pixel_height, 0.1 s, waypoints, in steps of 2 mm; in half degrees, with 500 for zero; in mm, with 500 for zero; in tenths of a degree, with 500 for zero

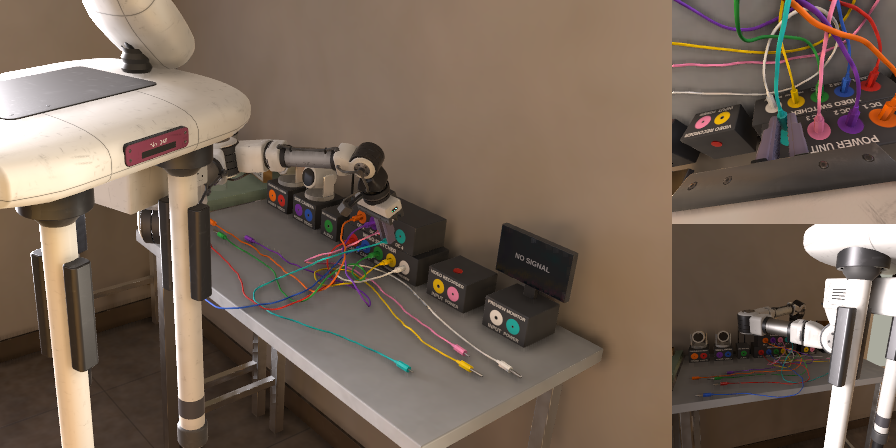R 167 757 1699, 30 92 25, -63 0 77, 12. Base. Camera 1729, 2 40 92, 100 -6 0

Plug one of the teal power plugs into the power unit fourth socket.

R387235486500500500488 B500500500
